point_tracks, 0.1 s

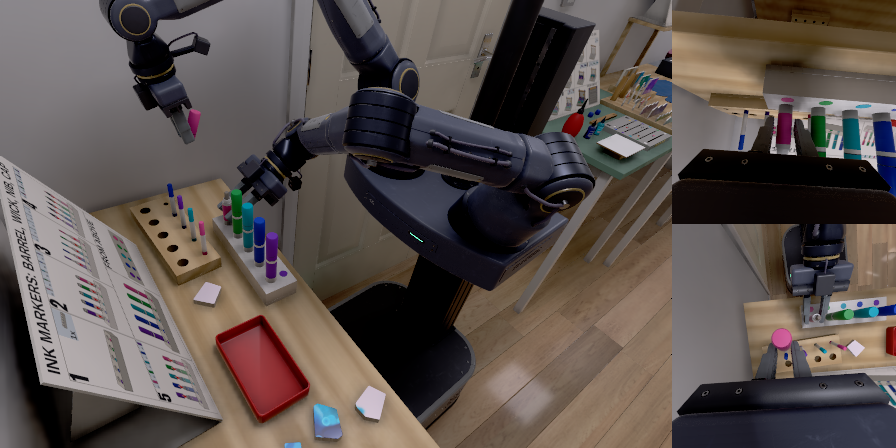R -289 -174 786, 10 65 76, 57 58 -58, 19. L -226 -28 860, -73 68 -4, 57 59 -57, 28. Base. Camera 631, 12 -75 -65
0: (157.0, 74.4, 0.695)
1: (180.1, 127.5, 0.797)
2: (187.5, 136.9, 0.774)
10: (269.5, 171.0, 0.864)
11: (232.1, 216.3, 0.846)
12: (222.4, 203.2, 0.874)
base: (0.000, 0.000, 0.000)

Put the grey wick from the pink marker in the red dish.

0: (156.1, 71.1, 0.696)
1: (179.6, 127.3, 0.791)
2: (183.3, 132.1, 0.780)
10: (269.7, 161.0, 0.848)
11: (231.6, 207.0, 0.830)
12: (221.7, 193.9, 0.857)
